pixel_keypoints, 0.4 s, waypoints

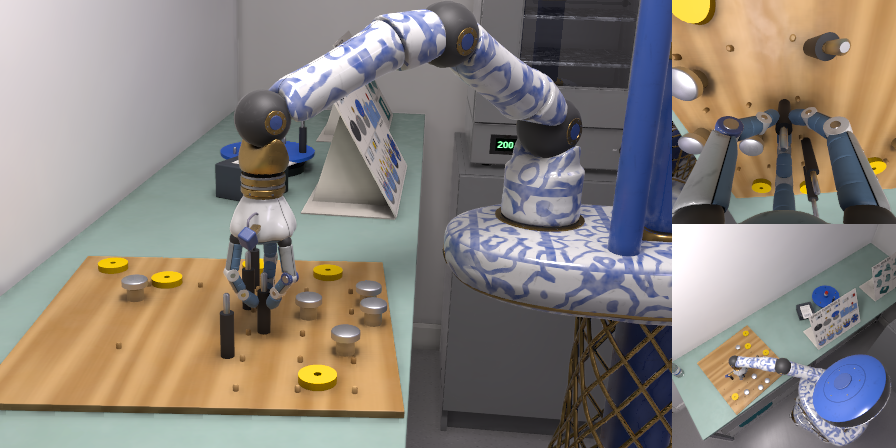R -101 101 1155, -2 95 31, -79 -20 58, 14, tips 0 -15 146, 13 7 146, -13 8 147. Base. Camera 530, 2 -95 -32

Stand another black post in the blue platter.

R426397507432522510421518504t500510496i490494494m512492493 B500500500
